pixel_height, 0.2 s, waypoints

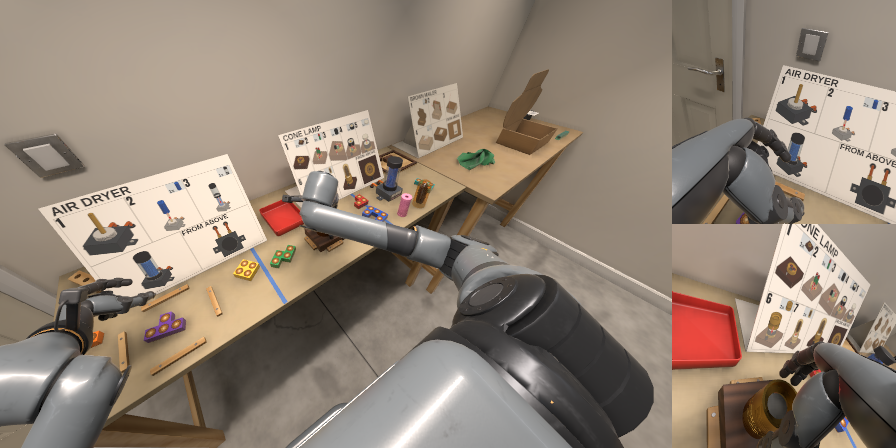R -39 503 535, 0 100 1, 12 -1 99, 75, tips 17 1 124, 28 92 125, 6 93 125, -13 40 66. L -415 424 228, 21 69 69, 95 1 -30, 29, tips 16 -15 123, 26 -77 125, 6 -44 74, -13 -40 66. Base. Head -33 45. Camera 594, 0 71 71, 100 0 0

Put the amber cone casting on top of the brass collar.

R326209120501502507500t500500500i500500500m500500500r500500501 L133291170500500500499t500500500i500500500m500500500r500500500 B500500500 E501500
